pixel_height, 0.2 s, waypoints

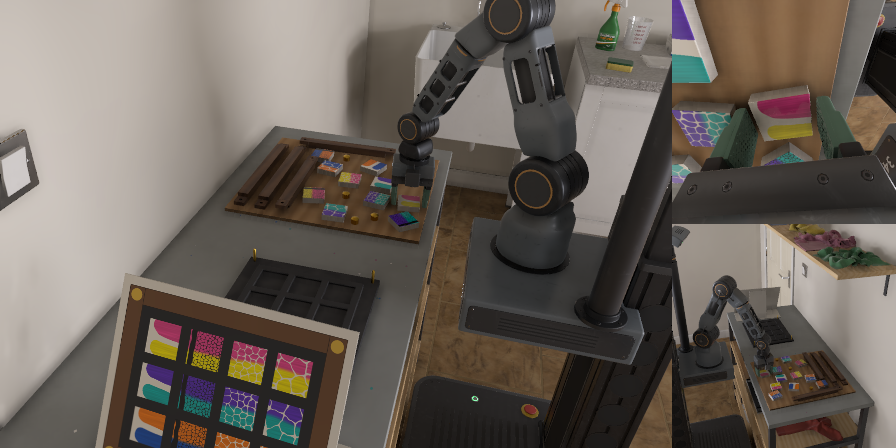R 203 706 1226, 0 100 0, 99 0 -12, 62. Base. Camera 737, 2 54 84, 100 -4 0

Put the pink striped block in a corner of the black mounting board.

R408198029500500500460 B500500500
